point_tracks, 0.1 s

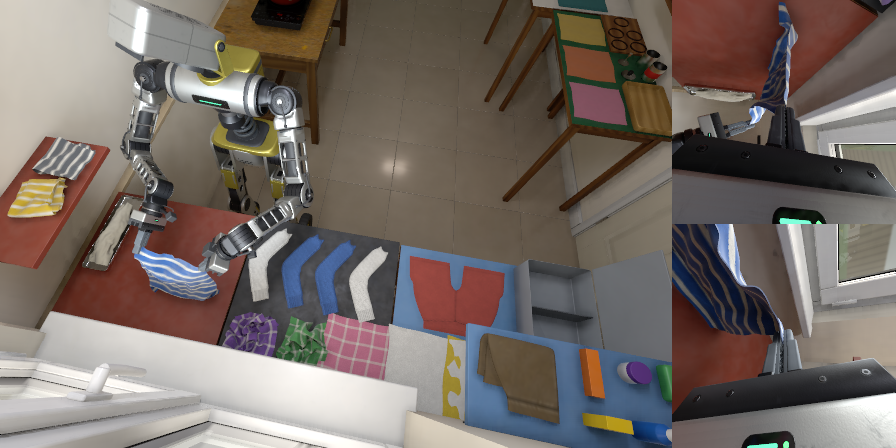R -629 83 1036, -30 95 -10, -10 -13 -99, 2. L -402 130 987, -72 45 53, 3 78 -62, 1. Base. Camera 1980, 2 -44 -90
0: (150.4, 213.3, 1.048)
1: (139.5, 249.2, 1.047)
2: (134.7, 248.9, 1.025)
10: (223.6, 249.6, 0.923)
11: (201.6, 268.8, 0.981)
12: (203.1, 262.9, 0.994)
base: (0.000, 0.000, 0.000)

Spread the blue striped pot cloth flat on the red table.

0: (153.6, 210.3, 1.063)
1: (143.9, 245.8, 1.065)
2: (139.7, 245.6, 1.045)
10: (227.1, 245.2, 0.943)
11: (205.6, 264.4, 1.000)
12: (206.9, 258.9, 1.013)
